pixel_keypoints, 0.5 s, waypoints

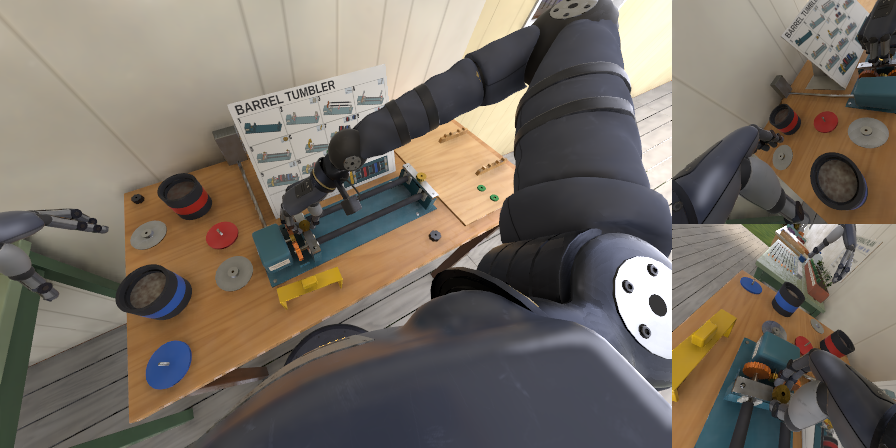R -77 4 546, 0 53 85, -98 18 -11, 19, tips 18 29 124, 24 62 126, 6 64 125, -10 43 56, -22 42 51. L -434 57 373, 0 52 85, -8 85 -52, 96, tips 15 12 123, 21 -106 124, 4 -106 125, -13 -107 122, -28 -104 102. Base. Camera 1389, 0 -53 -85

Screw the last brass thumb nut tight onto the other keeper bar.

R461453509473501500464497516t497518494i498490497m499487494r500500500l501499500 L147490507215601505263504504 B500500500
